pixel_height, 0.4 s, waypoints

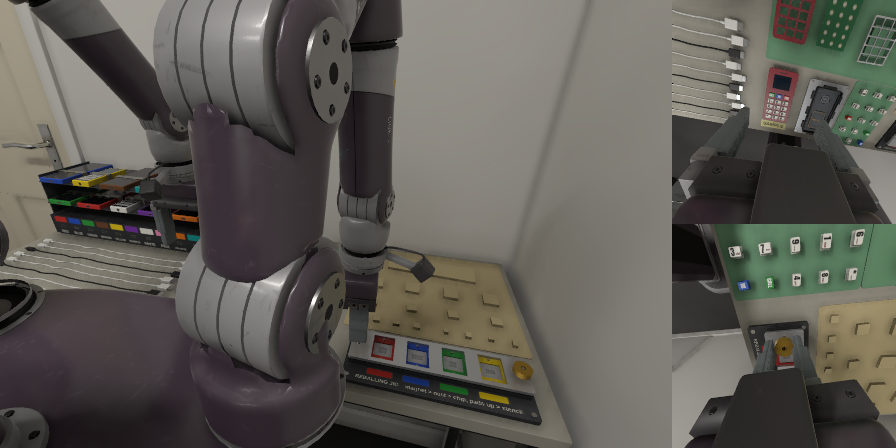R 41 380 397, 0 100 0, 16 0 99, 26. L -269 294 531, 0 100 0, 98 0 -22, 94. Base. Camera 438, 0 44 90, 100 -1 0

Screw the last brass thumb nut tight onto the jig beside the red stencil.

R358326056500500500492 L192239143500500500500 B500500500
